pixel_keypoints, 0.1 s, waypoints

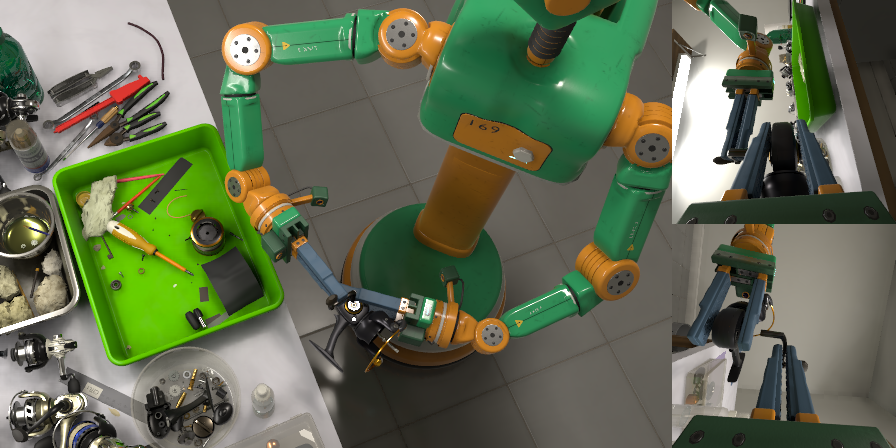R 3 100 1144, 60 71 -37, 7 -51 -86, 4. L 9 107 1214, -96 -27 6, -6 40 92, 32. Camera 1261, 6 -40 -92

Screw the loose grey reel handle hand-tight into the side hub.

R453517501501611499503602503 L581637499504611496506597504
